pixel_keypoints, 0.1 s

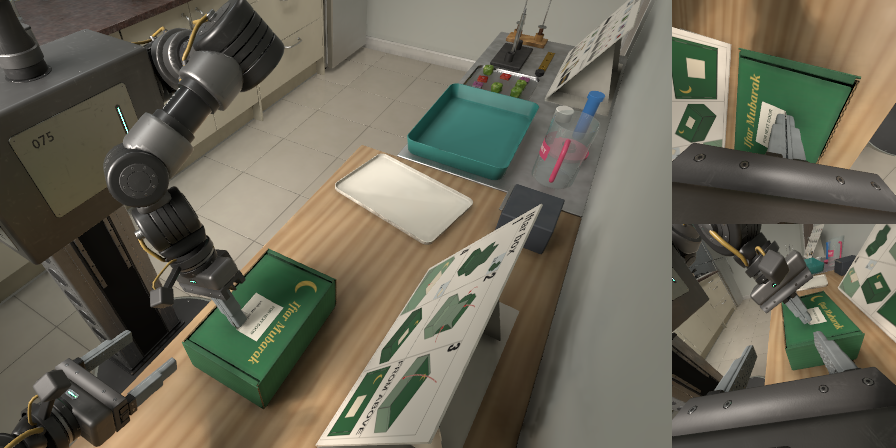R -277 188 629, 48 -39 79, 87 35 -35, 80. L -166 157 727, 37 79 49, -78 -2 63, 0. Base. Camera 724, 0 -71 -71

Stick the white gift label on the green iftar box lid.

R230783500 L363558500395636505406640495 B500500500
